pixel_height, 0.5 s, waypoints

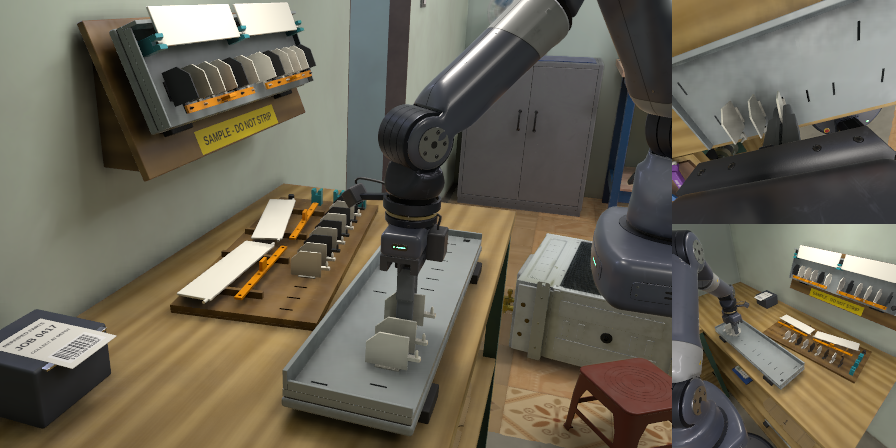R 97 384 739, 0 100 1, 33 -1 95, 1. Base. Camera 467, 1 34 94, 100 -2 0

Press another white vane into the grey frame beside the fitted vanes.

R404308082500500500499 B500500500
